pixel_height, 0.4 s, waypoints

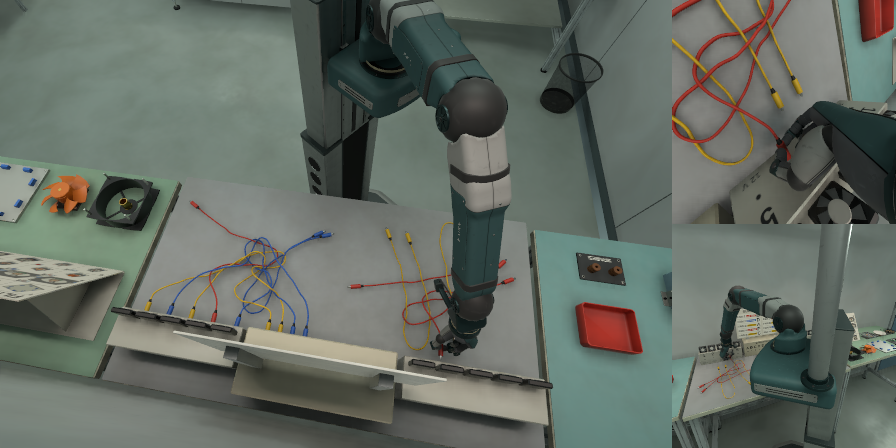R 239 901 98, -53 77 -35, 84 54 -8, 1, tips 18 34 106, 19 56 108, 7 45 63. Base. Camera 943, -1 90 44, 100 1 0

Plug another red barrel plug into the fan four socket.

R438354044504503501499t501507496i502493496m500500500 B500500500
